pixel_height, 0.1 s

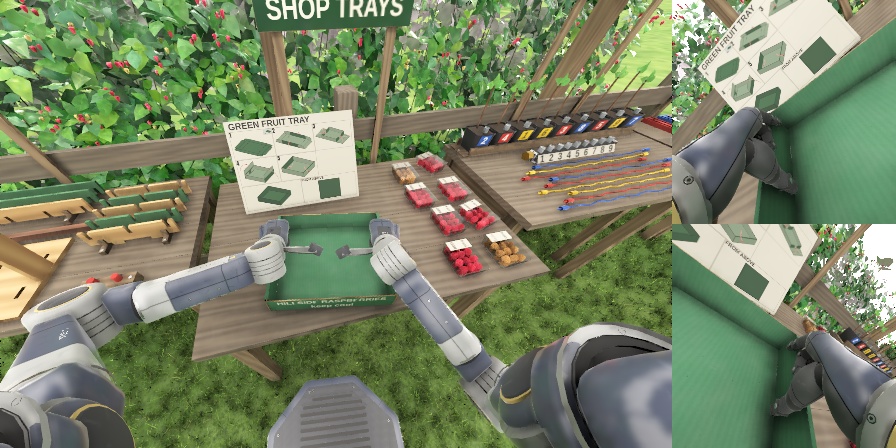R 116 541 408, 6 95 31, 6 -31 95, 60, tips 5 -2 124, 15 105 124, 7 40 77, -10 40 65, -22 39 59. L -154 542 405, -8 95 29, 12 30 -95, 61, tips 3 3 124, 15 -105 124, 6 -41 77, -10 -41 65, -22 -39 60. Base. Head -6 49. Camera 580, 0 75 66, 100 0 0

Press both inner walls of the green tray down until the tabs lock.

R375241032498501501509t509491499i500500500m499503503r500500501l500500501 L283242030499499499506t507506499i500500500m499497503r500500501l501500499 B500500500 E500500
